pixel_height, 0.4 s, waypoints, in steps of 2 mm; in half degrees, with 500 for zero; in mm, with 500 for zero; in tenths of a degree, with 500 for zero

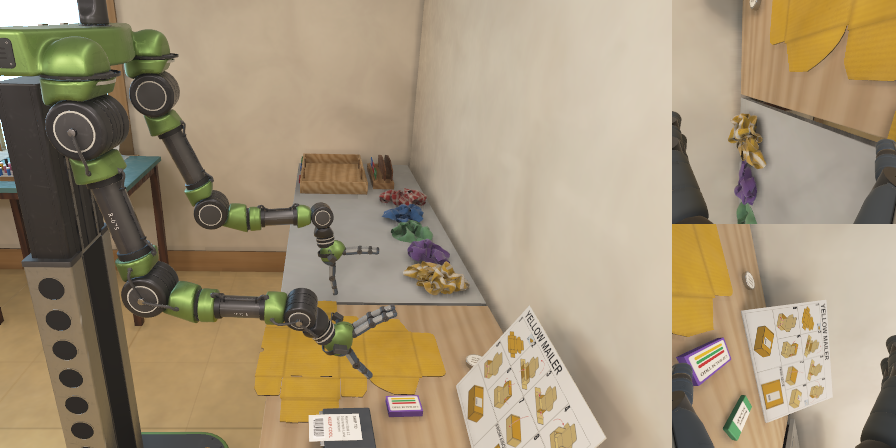R 140 742 1013, 97 21 12, 22 -97 -6, 126, tips 0 -101 128, 12 102 129, -12 102 129. L 96 798 1471, 77 63 -13, -64 77 -3, 126, tips 0 101 128, 12 -103 129, -12 -103 129. Base. Camera 1739, 1 39 92, 100 -3 0

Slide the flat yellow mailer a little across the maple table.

R378365471501494543500t500499499i500500500m500500500 L364279468496502495500t500502499i500501500m500501500 B500501500
